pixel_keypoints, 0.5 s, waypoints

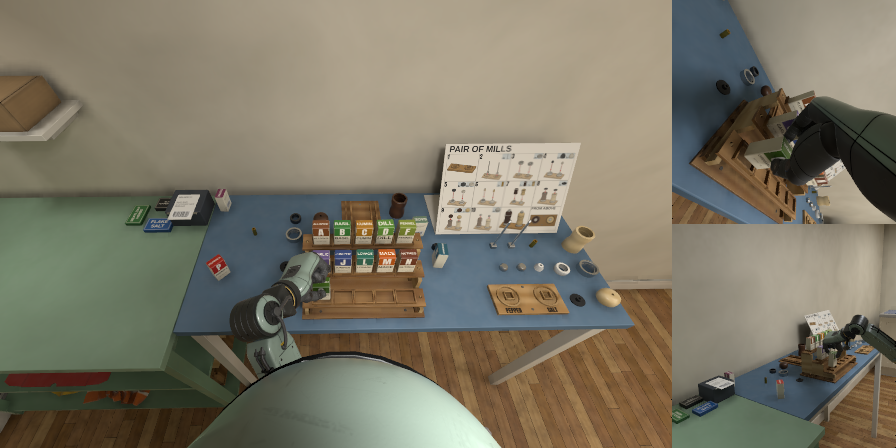R -38 152 746, 50 41 76, -1 -88 48, 13, tips 20 33 148, 21 77 149, 9 54 76, -14 52 68. Base. Head 5 50. Camera 808, 0 -64 -77

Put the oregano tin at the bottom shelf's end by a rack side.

R456571513484597516484586507t501516496i502484495m500500500r500499500 B500500500
